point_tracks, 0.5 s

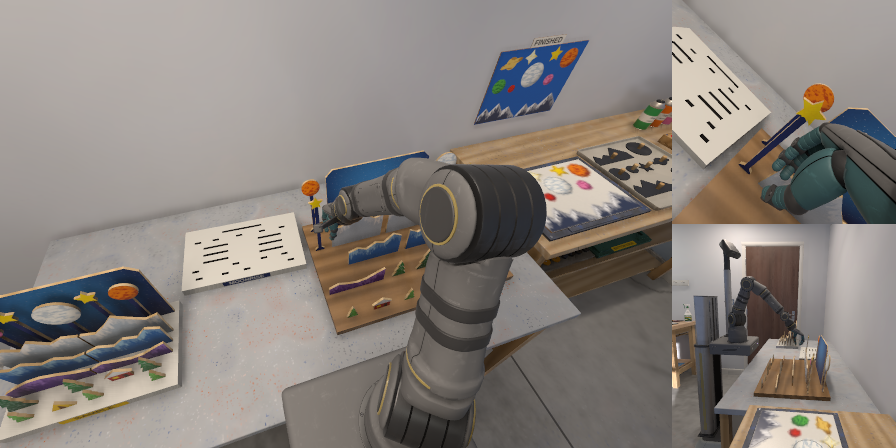R -15 21 784, -6 71 70, -32 -68 66, 17, tips 13 24 105, 17 54 106, 4 54 106. Base. Head -18 49. Camera 760, 0 -66 -75
0: (331.8, 194.7, 0.701)
1: (331.5, 236.3, 0.772)
2: (327.1, 226.2, 0.797)
3: (0.013, 0.024, 0.105)
4: (0.017, 0.054, 0.106)
5: (0.004, 0.054, 0.106)
base: (0.000, 0.000, 0.000)
head: (-0.314, 0.855)

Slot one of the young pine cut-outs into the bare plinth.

0: (388.2, 193.2, 0.728)
1: (384.0, 232.2, 0.803)
2: (378.4, 222.4, 0.827)
3: (0.013, 0.025, 0.104)
4: (0.018, 0.054, 0.106)
